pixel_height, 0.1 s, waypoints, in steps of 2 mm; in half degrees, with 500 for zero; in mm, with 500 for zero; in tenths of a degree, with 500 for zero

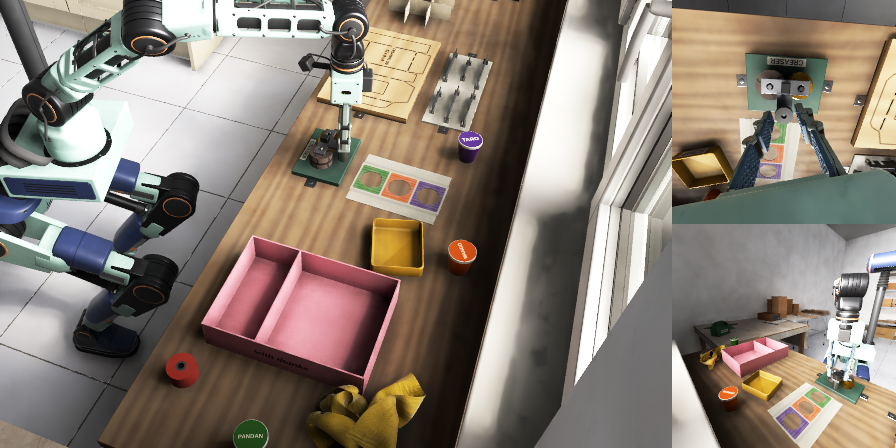R 35 931 1035, 0 100 1, 2 -1 100, 39. Base. Camera 1732, 1 76 65, 100 -2 0

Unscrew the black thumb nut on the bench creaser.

R343132404500524500500 B500500500
